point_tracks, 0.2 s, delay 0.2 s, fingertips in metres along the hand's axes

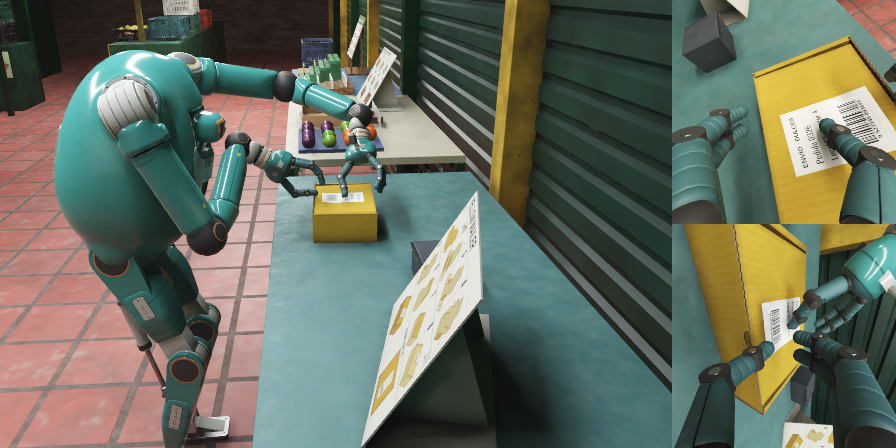R -53 -104 1624, 87 45 23, 50 -81 -31, 20, tips 0 -19 145, 12 18 147, -12 18 147. L 69 -95 1625, 0 92 -40, -92 16 36, 79, tips 0 49 145, 12 -47 146, -12 -48 147. Base. Camera 1410, -1 -93 -37
0: (276.2, 164.1, 1.596)
1: (311.9, 190.9, 1.630)
2: (319.1, 178.7, 1.617)
3 thumb: (0.000, -0.019, 0.145)
4 index: (0.012, 0.018, 0.147)
5 middle: (-0.012, 0.018, 0.147)
10: (359.7, 149.7, 1.672)
11: (343.6, 191.3, 1.642)
12: (377.7, 184.8, 1.607)
13 thumb: (0.000, 0.049, 0.145)
14 index: (0.012, -0.047, 0.146)
15 middle: (-0.012, -0.048, 0.147)
base: (0.000, 0.000, 0.000)

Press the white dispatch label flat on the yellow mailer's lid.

0: (274.0, 177.4, 1.502)
1: (311.9, 205.4, 1.553)
2: (323.2, 177.7, 1.531)
3 thumb: (0.000, -0.039, 0.145)
4 index: (0.012, 0.038, 0.147)
5 middle: (-0.012, 0.038, 0.147)
10: (361.3, 151.4, 1.674)
11: (346.1, 193.7, 1.645)
12: (380.9, 186.0, 1.608)
13 thumb: (0.000, 0.051, 0.147)
14 index: (0.012, -0.048, 0.146)
15 middle: (-0.012, -0.047, 0.147)
